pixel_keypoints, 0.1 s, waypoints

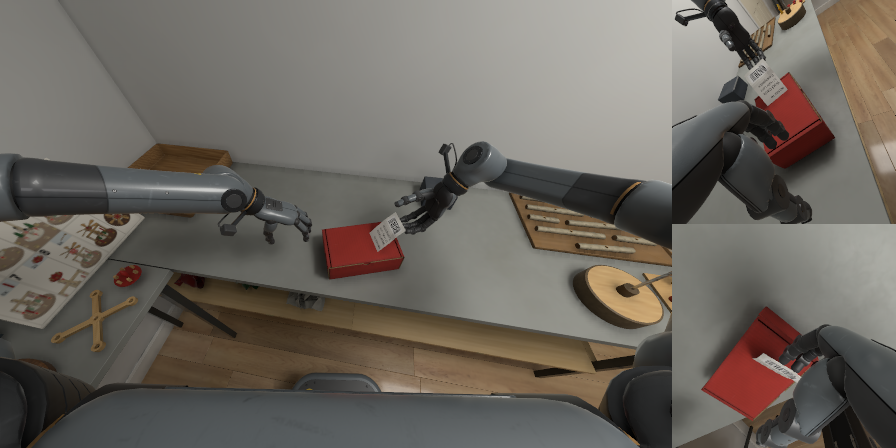R 189 -30 637, -92 35 18, 36 55 76, 75, tips 16 1 124, 28 92 125, 6 93 125, -17 93 121. L -130 37 616, -1 62 78, -98 16 -14, 76, tips 16 0 124, 28 -92 125, 6 -93 125, -17 -92 121. Base. Head 1 52. Camera 1466, 0 -62 -78

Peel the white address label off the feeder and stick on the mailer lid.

R607459498563466495568498505t500499500i500500500m500500500r500501500 L444474499432523498470514500t500500500i500500500m500500500r500500500 B500500500 E497500
